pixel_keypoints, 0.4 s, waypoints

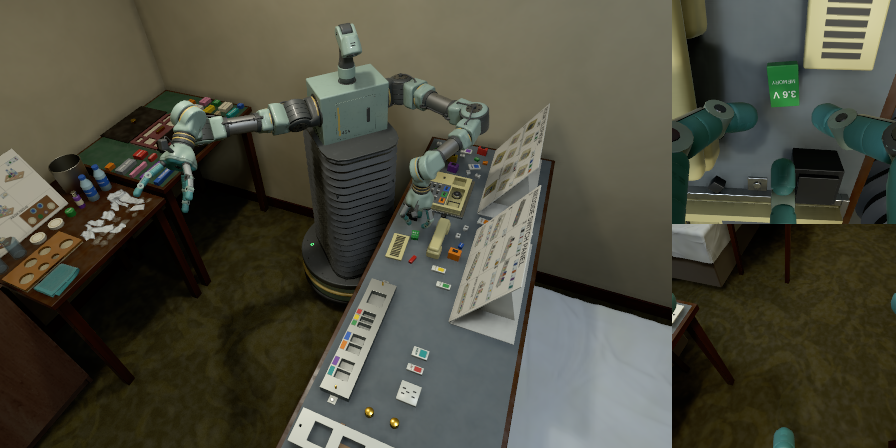R -435 -66 1142, -11 96 -25, -79 7 61, 142, tips 0 -82 147, 71 41 147, -71 41 147. L 291 -13 1548, 6 69 72, -98 17 -8, 42, tips 0 29 146, 25 -14 147, -25 -15 147. Base. Camera 1182, -6 -70 -71

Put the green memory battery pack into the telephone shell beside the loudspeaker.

R344399500t500500500m500500500 L582462512572501510586496512t500499500i501500500m500501500 B500500500
